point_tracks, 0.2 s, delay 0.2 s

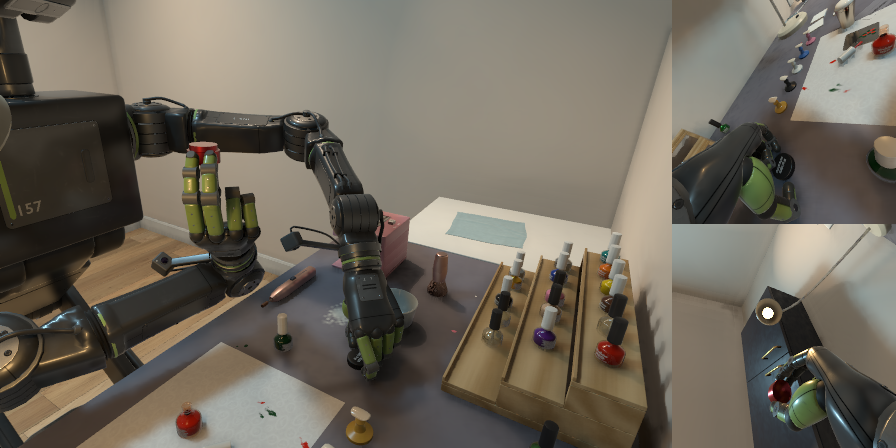R -145 -70 451, 2 -93 -37, 15 37 -92, 24, tips 15 26 124, 24 66 126, 6 66 125, -11 43 56, -22 42 51. L 35 207 605, -2 93 37, -24 -37 90, 29, tips 16 -16 107, 16 -78 108, 6 -43 74, -10 -40 66, -21 -39 59. Camera 417, 2 -93 -38
0: (213.7, 256.6, 0.496)
1: (206.7, 155.3, 0.472)
2: (201.0, 164.4, 0.431)
3: (0.015, 0.026, 0.124)
4: (0.024, 0.066, 0.126)
5: (0.006, 0.066, 0.125)
6: (-0.011, 0.043, 0.056)
7: (-0.022, 0.042, 0.051)
10: (362.1, 292.5, 0.561)
11: (354.0, 351.4, 0.627)
12: (363.7, 373.6, 0.583)
13: (0.016, -0.016, 0.107)
14: (0.016, -0.078, 0.108)
15: (0.006, -0.043, 0.074)
16: (-0.010, -0.040, 0.066)
17: (-0.021, -0.039, 0.059)

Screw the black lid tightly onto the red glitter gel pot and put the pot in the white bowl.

0: (213.8, 256.8, 0.496)
1: (205.9, 156.9, 0.465)
2: (202.1, 162.9, 0.438)
3: (0.018, 0.064, 0.107)
4: (0.021, 0.045, 0.118)
5: (0.006, 0.047, 0.117)
7: (-0.021, 0.041, 0.052)
10: (362.0, 292.8, 0.561)
11: (354.6, 353.2, 0.624)
12: (362.8, 372.1, 0.587)
13: (0.017, -0.021, 0.107)
14: (0.017, -0.073, 0.108)
15: (0.006, -0.043, 0.075)
